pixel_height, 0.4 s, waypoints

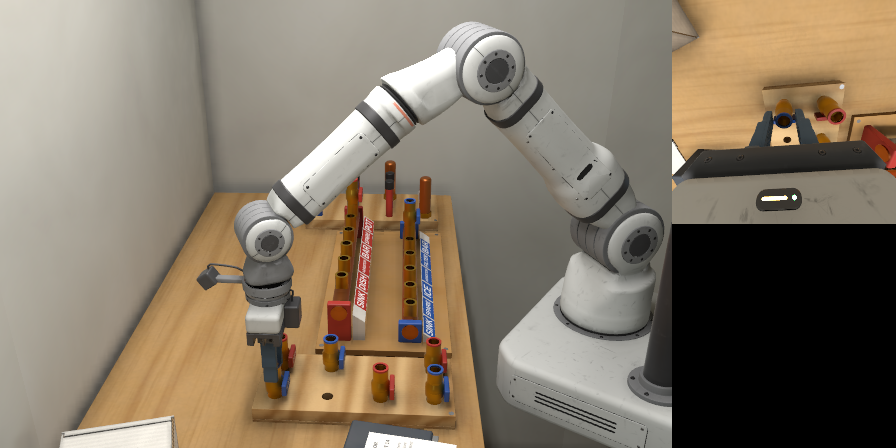R -109 670 909, 0 100 0, 8 0 100, 31. Base. Camera 749, -1 43 90, 100 2 0

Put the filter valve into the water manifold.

R272366076500500500484 B500500500
